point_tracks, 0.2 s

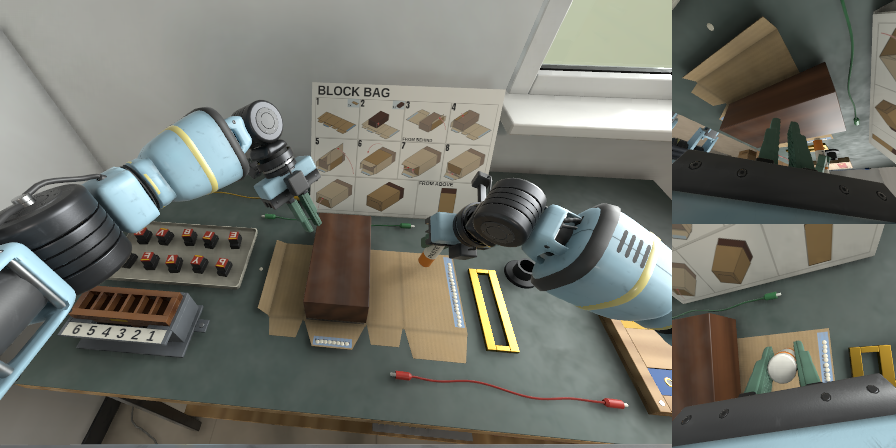R 198 38 606, -17 25 95, 98 10 15, 27. L -49 -2 607, 42 80 44, 71 -59 38, 12. Base. Head 0 49. Camera 564, 0 -66 -75
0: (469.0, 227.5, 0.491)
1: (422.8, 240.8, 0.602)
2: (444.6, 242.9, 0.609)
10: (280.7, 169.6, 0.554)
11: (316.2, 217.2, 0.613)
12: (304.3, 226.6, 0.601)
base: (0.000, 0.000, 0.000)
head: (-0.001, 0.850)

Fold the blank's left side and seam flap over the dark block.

0: (449.5, 236.2, 0.485)
1: (407.3, 247.1, 0.595)
2: (416.7, 248.2, 0.599)
10: (266.6, 166.3, 0.548)
11: (300.5, 216.0, 0.608)
12: (292.3, 221.5, 0.603)
